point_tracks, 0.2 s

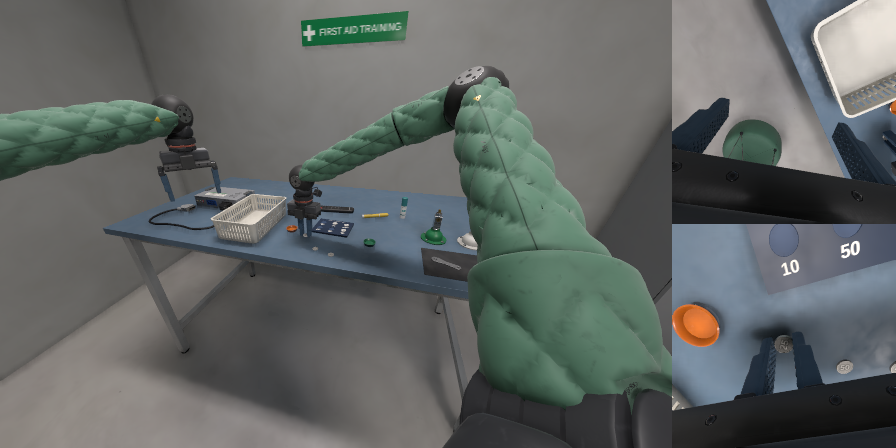R -114 32 842, -1 89 46, 94 16 -29, 19. L -415 -93 664, 0 89 46, 81 -26 52, 110. Camera 441, 0 -89 -46
0: (302.8, 201.8, 0.788)
1: (300.0, 230.7, 0.848)
2: (309.4, 232.5, 0.837)
10: (182.7, 149.5, 0.609)
11: (218.8, 187.6, 0.697)
12: (168.7, 196.0, 0.630)

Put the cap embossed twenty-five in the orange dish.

0: (296.7, 194.1, 0.799)
1: (295.0, 223.2, 0.858)
2: (303.1, 224.6, 0.848)
10: (182.4, 149.3, 0.608)
11: (218.6, 187.5, 0.696)
12: (168.5, 195.9, 0.629)
